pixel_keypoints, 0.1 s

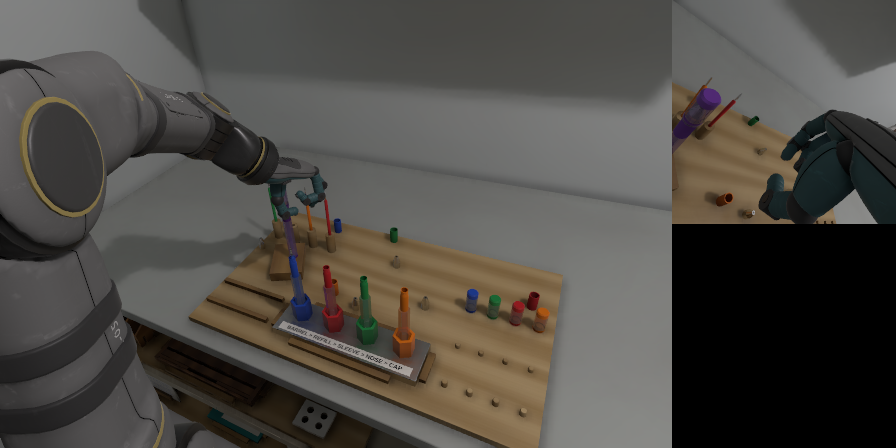R -48 -19 659, 16 79 60, 83 -43 35, 9, tips 14 24 91, 15 55 92, 5 36 62. Base. Camera 1354, -9 -80 -59

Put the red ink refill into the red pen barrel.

R466358585473461578487451577t500500500i500499500m500500500 B500500500
